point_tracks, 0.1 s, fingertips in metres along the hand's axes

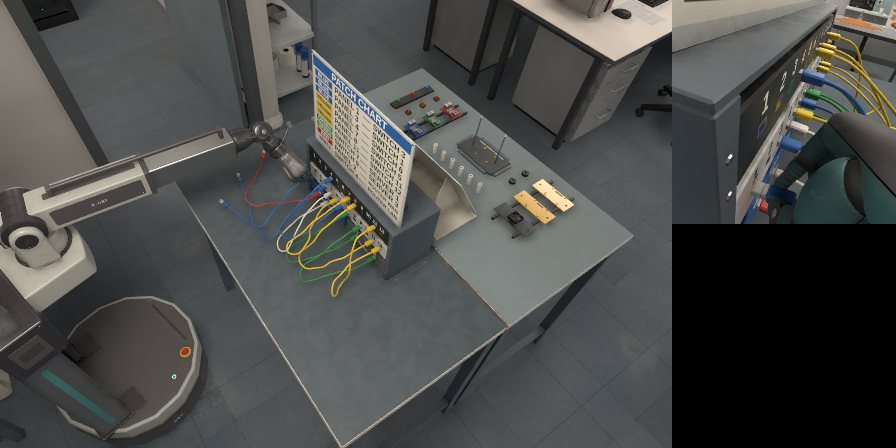R -95 -170 1693, 38 33 86, 57 65 -50, 0, tips 13 40 120, 16 62 122, 7 33 71, -8 29 64, -17 31 57. Base. Camera 1400, 0 -59 -80
0: (292.1, 159.0, 1.589)
1: (306.4, 172.6, 1.698)
2: (309.5, 176.1, 1.688)
3 thumb: (0.013, 0.040, 0.120)
4 index: (0.016, 0.062, 0.122)
5 middle: (0.007, 0.033, 0.071)
6 ring: (-0.008, 0.029, 0.064)
7 little: (-0.017, 0.031, 0.057)
base: (0.000, 0.000, 0.000)

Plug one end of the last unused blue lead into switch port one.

0: (287.2, 164.2, 1.594)
1: (306.3, 172.4, 1.699)
2: (309.4, 176.0, 1.689)
3 thumb: (0.021, 0.078, 0.095)
4 index: (0.025, 0.019, 0.099)
7 little: (-0.016, 0.031, 0.058)
